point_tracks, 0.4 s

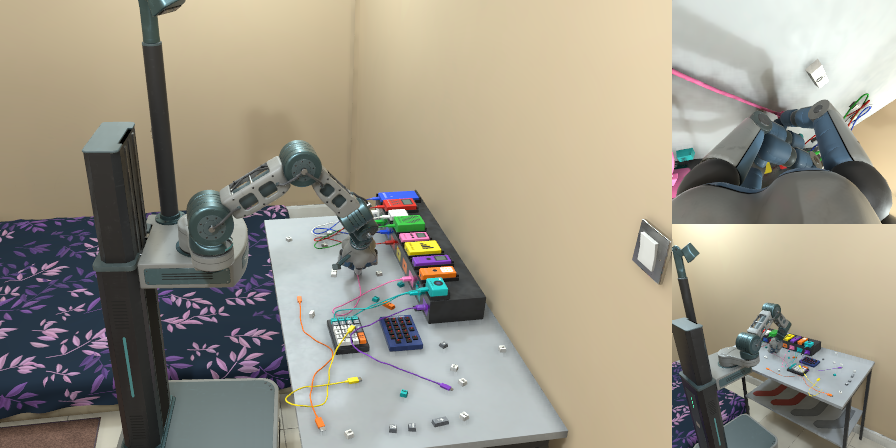R 64 132 2104, -3 51 86, -1 -86 51, 0, tips 0 21 128, 7 0 152, 0 -19 95, -8 0 152. Base. Camera 1115, 2 -89 -46
0: (358.1, 247.4, 2.001)
1: (355.9, 268.9, 2.099)
2: (355.7, 263.1, 2.109)
3: (0.000, 0.021, 0.128)
4: (0.007, 0.000, 0.152)
5: (0.000, -0.019, 0.095)
6: (-0.008, 0.000, 0.152)
base: (0.000, 0.000, 0.000)

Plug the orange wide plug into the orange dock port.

0: (356.1, 248.5, 2.009)
1: (353.1, 269.9, 2.107)
2: (352.7, 264.1, 2.117)
3: (0.000, 0.027, 0.122)
4: (-0.010, 0.000, 0.140)
5: (0.000, -0.023, 0.098)
6: (0.009, 0.000, 0.140)
